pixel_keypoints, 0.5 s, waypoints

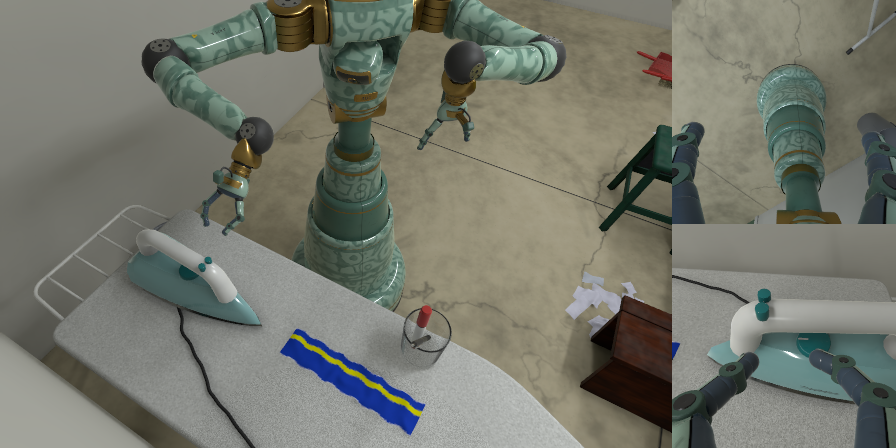R -211 3 776, -39 92 -1, -90 -38 20, 27, tips 0 -19 97, 0 19 96. L 215 -163 869, 0 63 78, -97 20 -16, 83, tips 0 50 96, 0 -49 97. Camera 1653, 1 -63 -78

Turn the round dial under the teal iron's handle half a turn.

R391432552368524561348502567t500500500i500500500 L620298500582383500630370500
